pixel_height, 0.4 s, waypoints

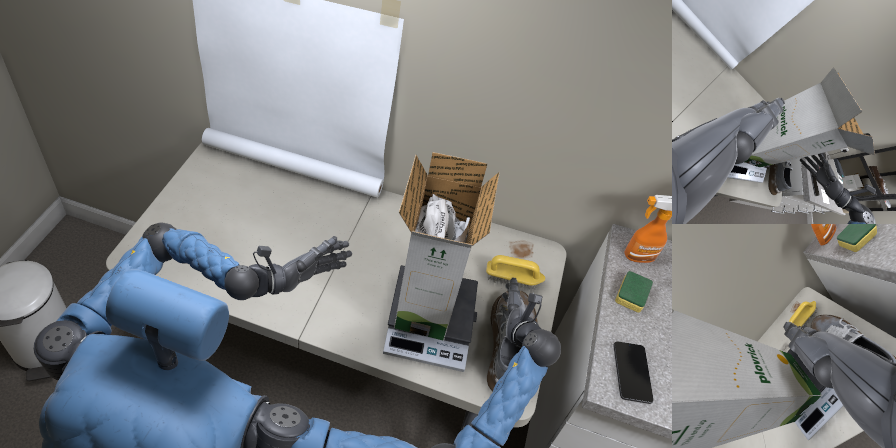R 364 1195 850, -75 25 62, 64 53 56, 28, tips 58 103 74, 33 142 97, 6 153 101, -22 145 96. L 53 1131 855, 96 -1 -29, -27 -35 -90, 27, tips 58 -103 74, 33 -143 96, 6 -150 105, -22 -144 97. Camera 1478, 2 75 66, 100 -3 0

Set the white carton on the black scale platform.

done
